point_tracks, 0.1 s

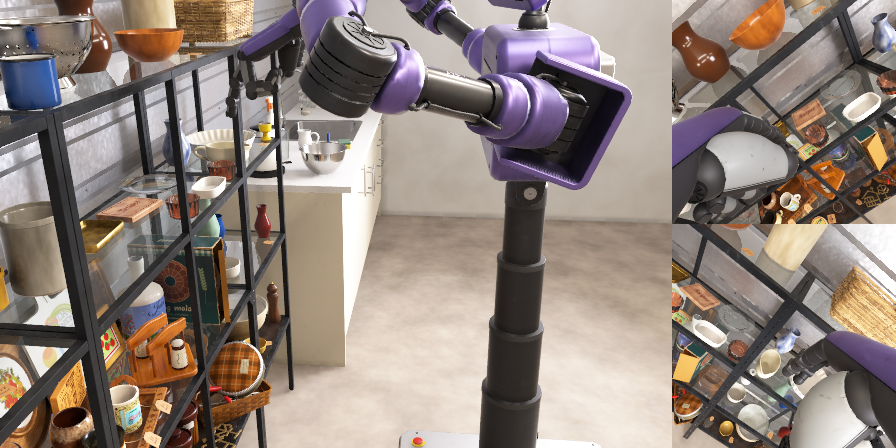R -16 -503 1952, 2 93 37, -99 -3 15, 168, tips 26 -19 216, 41 182 218, 11 183 219, -17 70 116, -37 69 105. L -141 -255 1475, 2 93 36, 99 3 -14, 0, tips 59 -138 167, 50 -193 212, 9 -69 117, -17 -64 110, -40 -64 110. Camera 983, -2 -93 -36
0: (328.8, 16.6, 1.908)
1: (360.5, 57.7, 1.938)
2: (299.6, 58.1, 1.966)
3: (0.026, -0.019, 0.216)
4: (0.041, 0.182, 0.218)
5: (0.011, 0.183, 0.219)
6: (-0.017, 0.070, 0.116)
7: (-0.037, 0.069, 0.105)
10: (270.5, 58.7, 1.433)
11: (277.8, 112.2, 1.474)
12: (269.3, 112.2, 1.477)
13: (0.059, -0.138, 0.167)
14: (0.050, -0.193, 0.212)
15: (0.009, -0.069, 0.117)
16: (-0.017, -0.064, 0.110)
17: (-0.040, -0.064, 0.110)

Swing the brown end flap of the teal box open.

0: (328.7, 16.7, 1.908)
1: (360.4, 57.8, 1.939)
2: (299.5, 58.1, 1.966)
3: (0.026, -0.018, 0.216)
4: (0.041, 0.181, 0.219)
10: (270.5, 59.0, 1.433)
11: (277.7, 112.4, 1.474)
12: (269.2, 112.4, 1.477)
13: (0.058, -0.137, 0.167)
15: (0.009, -0.070, 0.113)
16: (-0.017, -0.066, 0.104)
17: (-0.038, -0.065, 0.096)
